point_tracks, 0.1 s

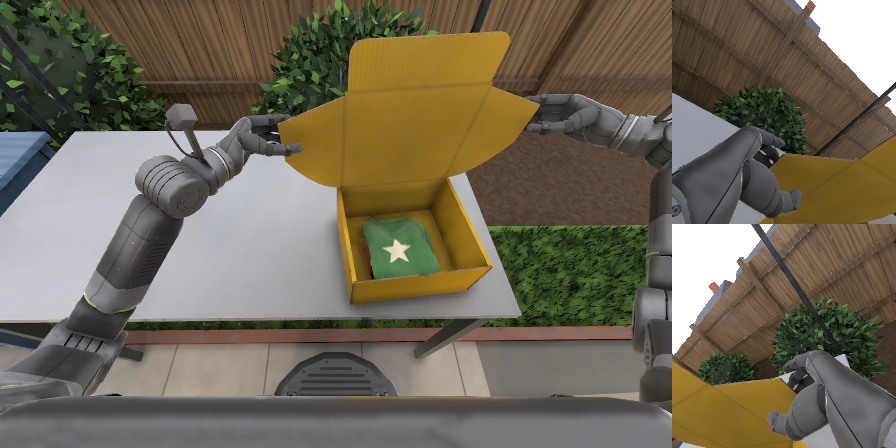R 389 -211 536, -96 8 26, 9 -82 57, 51, tips 15 20 124, 21 100 125, 4 71 125, -12 71 122, -28 75 109. L -85 -165 505, 91 -10 39, 32 78 -54, 56, tips 15 -16 125, 21 -102 125, 4 -71 125, -12 -69 121, -28 -75 109. Base. Head 0 54. Camera 631, 0 -57 -82
0: (601.6, 106.9, 0.505)
1: (534.6, 129.0, 0.516)
2: (523.2, 108.0, 0.556)
3: (0.015, 0.020, 0.124)
4: (0.021, 0.100, 0.125)
5: (0.004, 0.071, 0.125)
6: (-0.012, 0.071, 0.122)
7: (-0.028, 0.075, 0.109)
10: (221.6, 134.6, 0.459)
11: (294.7, 148.8, 0.485)
12: (285.6, 124.6, 0.526)
13: (0.015, -0.016, 0.125)
14: (0.021, -0.102, 0.125)
15: (0.004, -0.071, 0.125)
16: (-0.012, -0.069, 0.121)
17: (-0.028, -0.075, 0.109)
base: (0.000, 0.000, 0.000)
head: (0.001, 0.949)

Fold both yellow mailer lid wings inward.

0: (601.1, 105.8, 0.506)
1: (533.8, 127.1, 0.518)
2: (523.2, 107.6, 0.556)
3: (0.015, 0.022, 0.124)
5: (0.004, 0.066, 0.125)
6: (-0.012, 0.066, 0.122)
7: (-0.028, 0.071, 0.109)
10: (221.5, 133.5, 0.460)
11: (294.0, 146.7, 0.488)
12: (285.6, 124.5, 0.526)
13: (0.015, -0.019, 0.125)
14: (0.021, -0.104, 0.125)
15: (0.004, -0.066, 0.125)
16: (-0.012, -0.065, 0.121)
17: (-0.028, -0.070, 0.109)
head: (0.002, 0.948)
